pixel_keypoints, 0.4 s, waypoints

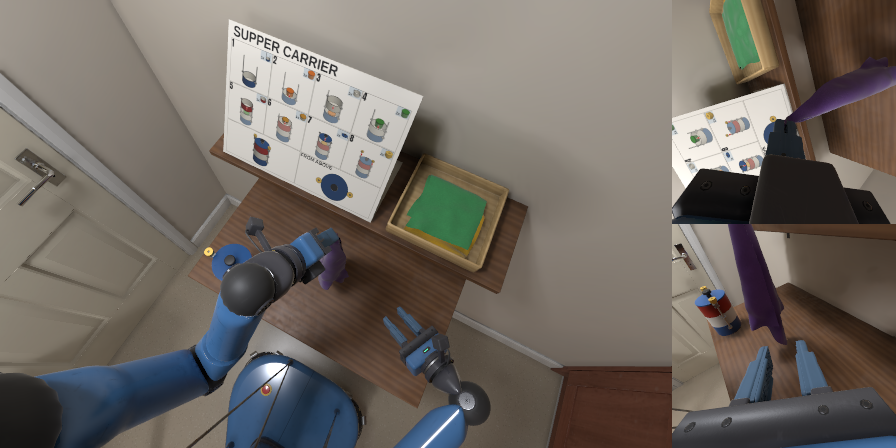R 140 225 778, -52 -53 67, 83 -51 23, 31. L -14 27 648, 50 -30 81, -65 50 58, 2. Base. Camera 1037, 2 -40 -92

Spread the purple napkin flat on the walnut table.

R592698506548647503565629504 L454551503489523503498514497 B500500500
